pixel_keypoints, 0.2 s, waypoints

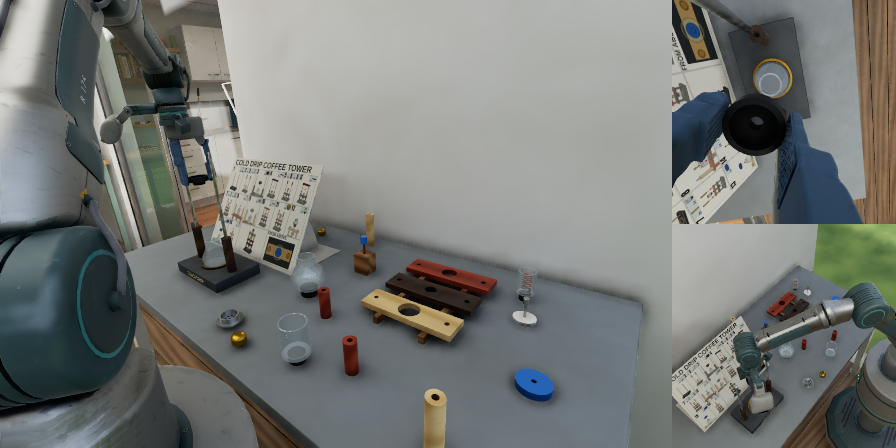R -367 -109 850, 8 94 33, -94 18 -28, 47. Base. Camera 423, -7 -94 -34

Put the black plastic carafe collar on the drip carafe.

R347391520369459518344464521 B500500500
